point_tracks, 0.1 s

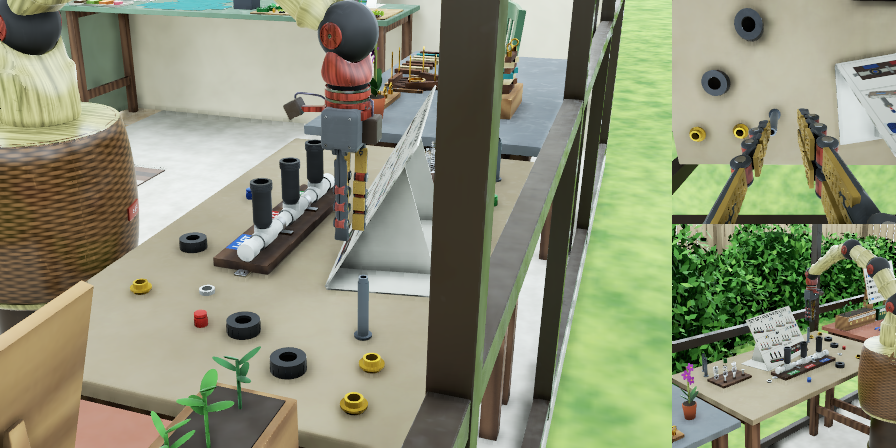R 15 -4 1192, 0 92 40, 30 -38 88, 33. Base. Camera 633, -1 -92 -38
0: (346.1, 142.7, 1.145)
1: (340.2, 227.1, 1.169)
2: (350.5, 213.7, 1.215)
base: (0.000, 0.000, 0.000)

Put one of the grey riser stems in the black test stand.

0: (359.2, 164.5, 1.131)
1: (353.7, 249.7, 1.154)
2: (364.4, 235.5, 1.201)
